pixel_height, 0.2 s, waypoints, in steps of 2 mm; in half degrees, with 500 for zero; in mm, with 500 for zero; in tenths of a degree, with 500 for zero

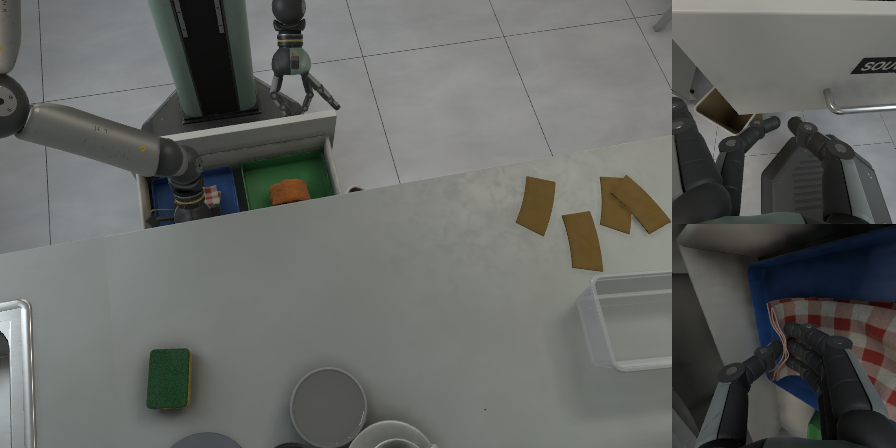R -209 1175 365, 10 79 -61, -18 61 77, 2, tips 0 -10 145, 23 9 147, 0 10 147, -23 8 146. L -21 1141 736, 6 64 -76, -100 0 -8, 8, tips 0 14 145, 23 -103 129, 0 -12 146, -23 -103 129. Base. Camera 1786, 7 93 36, 100 -7 0

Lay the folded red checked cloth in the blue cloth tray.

R203265302498500499498t500502499i500500500m500497499r500500500 L292110322499500500501t500501499i500500500m500500501r500500500 B500500500
